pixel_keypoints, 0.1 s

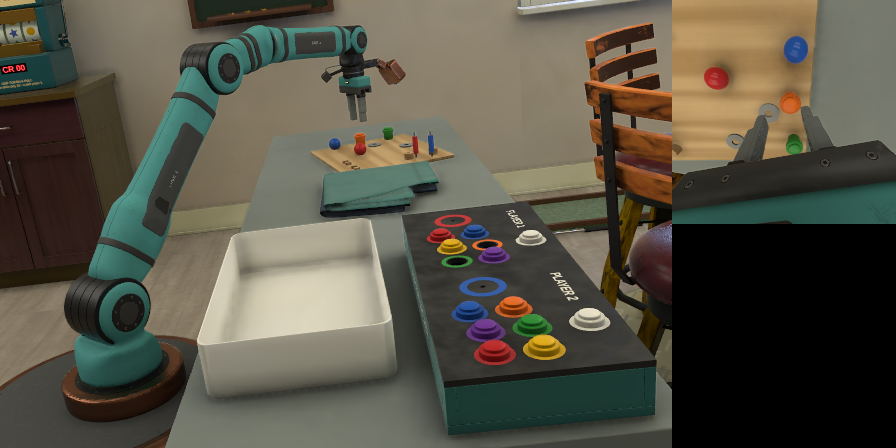R 67 -321 2177, 12 94 31, -49 -22 85, 45. Base. Camera 1238, -12 -94 -32

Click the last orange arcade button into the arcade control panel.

R517292509527354509516350509 B500500500
